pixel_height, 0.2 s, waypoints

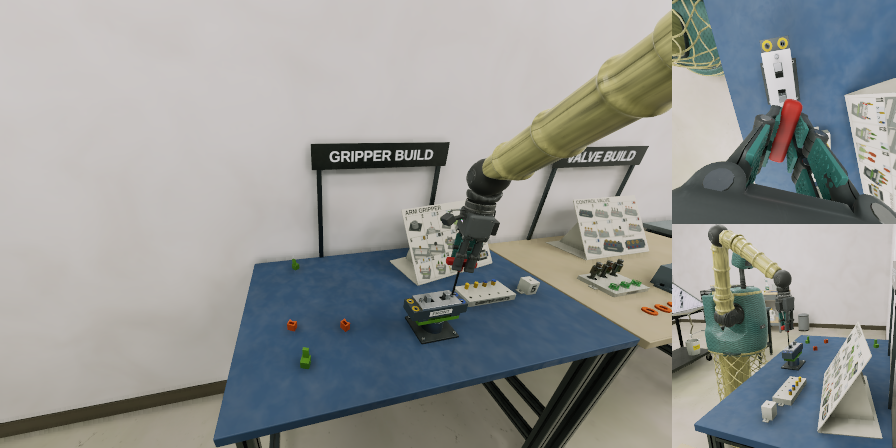R 341 330 517, -3 100 2, 24 -1 97, 19. Base. Camera 560, 0 39 92, 100 0 0

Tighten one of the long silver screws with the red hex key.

R462261231498522497481 B500500500
